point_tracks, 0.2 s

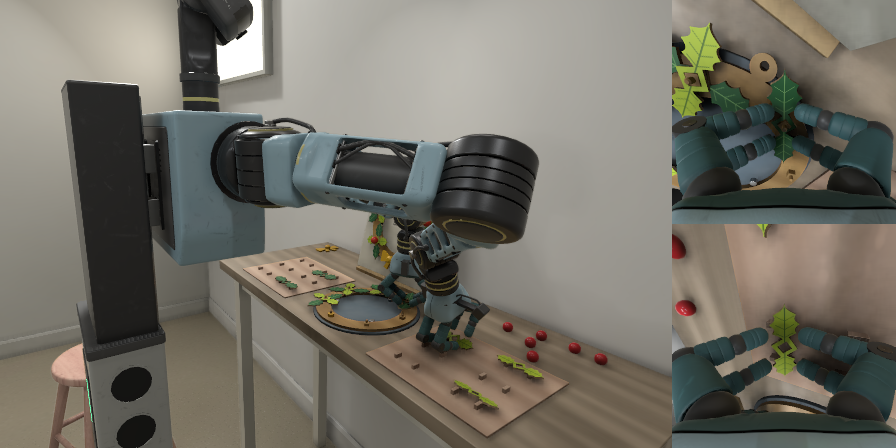R 232 230 810, 28 87 41, -77 46 -44, 25, tips 19 -21 109, 19 20 109, -19 21 108, -19 -21 109. L 166 192 971, -1 97 23, 92 10 -38, 17, tips 19 16 108, 19 -16 108, -19 -16 109, -19 16 108. Base. Camera 397, 1 -98 -22
0: (443.2, 291.6, 0.761)
1: (461.3, 334.1, 0.820)
2: (446.5, 347.6, 0.800)
3: (0.019, -0.021, 0.109)
4: (0.019, 0.020, 0.109)
5: (-0.019, 0.021, 0.108)
6: (-0.019, -0.021, 0.109)
10: (408.8, 256.0, 0.943)
11: (413.8, 306.4, 0.964)
12: (398.5, 303.6, 0.978)
13: (0.019, 0.016, 0.108)
14: (0.019, -0.016, 0.108)
15: (-0.019, -0.016, 0.109)
16: (-0.019, 0.016, 0.108)
base: (0.000, 0.000, 0.000)

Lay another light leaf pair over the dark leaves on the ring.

0: (443.3, 292.8, 0.761)
1: (461.7, 334.7, 0.821)
2: (446.3, 348.8, 0.800)
3: (0.019, -0.020, 0.109)
4: (0.019, 0.022, 0.109)
5: (-0.019, 0.022, 0.109)
6: (-0.019, -0.020, 0.109)
10: (409.0, 256.1, 0.943)
11: (410.9, 305.9, 0.967)
12: (401.8, 304.3, 0.975)
13: (0.019, 0.015, 0.107)
14: (0.019, -0.014, 0.107)
15: (-0.019, -0.014, 0.107)
16: (-0.019, 0.013, 0.107)
